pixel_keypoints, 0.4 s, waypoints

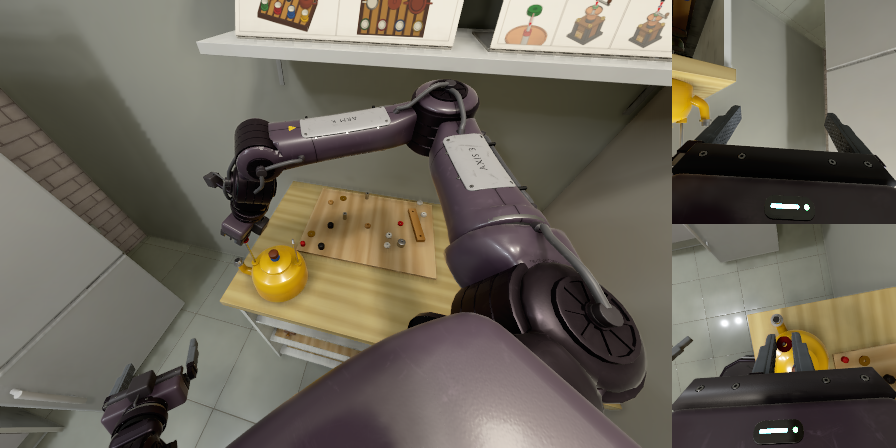R -234 31 562, -41 49 77, 34 -70 63, 20. L -381 294 492, -43 -26 87, -89 26 -36, 110. Base. Head -35 48. Camera 649, 0 -67 -74

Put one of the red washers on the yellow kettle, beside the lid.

R414484518405528520412514511 L310778500 B500500500 E501500
